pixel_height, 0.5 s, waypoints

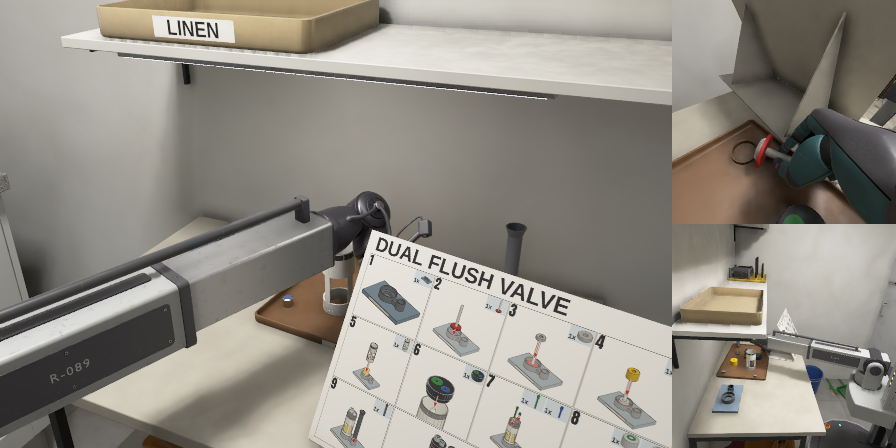R 128 626 818, 46 89 -7, -15 0 -99, 0, tips 16 41 121, 16 62 122, 7 33 75, -8 28 65, -17 31 57. Base. Camera 661, -1 44 90, 100 1 0

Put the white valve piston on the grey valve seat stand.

R414326073495486508500t502515494i502486496m500499496r500500498l501500501 B500500500
